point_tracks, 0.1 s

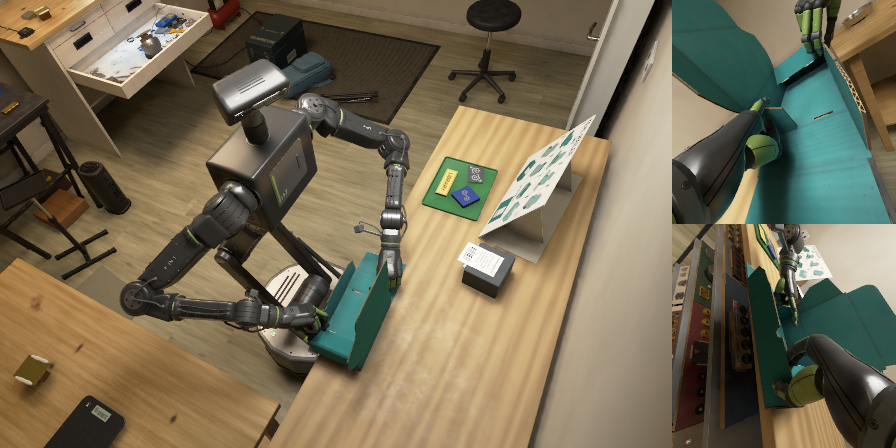R -58 306 1326, 46 70 54, 83 -56 2, 18, tips 17 35 123, 23 66 124, 7 69 125, -10 41 58, -21 41 52. L 148 207 1445, 4 84 54, 16 -54 83, 0, tips 22 -87 79, 27 -148 90, 6 -40 64, -10 -38 58, -22 -38 54. Base. Camera 2138, -11 -60 -79
0: (293.7, 304.0, 1.261)
1: (309.4, 333.2, 1.325)
2: (320.4, 325.8, 1.326)
3: (0.017, 0.035, 0.123)
4: (0.023, 0.066, 0.124)
5: (0.007, 0.069, 0.125)
6: (-0.010, 0.041, 0.058)
7: (-0.021, 0.041, 0.052)
10: (383.2, 258.7, 1.380)
11: (382.7, 287.2, 1.453)
12: (382.2, 291.4, 1.437)
13: (0.022, -0.087, 0.079)
14: (0.027, -0.148, 0.090)
15: (0.006, -0.040, 0.064)
16: (-0.010, -0.038, 0.058)
17: (-0.022, -0.038, 0.054)
base: (0.000, 0.000, 0.000)

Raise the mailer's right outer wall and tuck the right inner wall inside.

0: (294.0, 304.5, 1.260)
1: (309.3, 334.0, 1.325)
2: (321.3, 325.9, 1.326)
3: (0.014, 0.033, 0.123)
4: (0.024, 0.067, 0.125)
5: (0.007, 0.070, 0.125)
6: (-0.010, 0.042, 0.059)
10: (383.3, 261.5, 1.391)
11: (383.0, 288.4, 1.468)
12: (382.6, 292.8, 1.452)
13: (0.022, -0.087, 0.078)
14: (0.027, -0.141, 0.100)
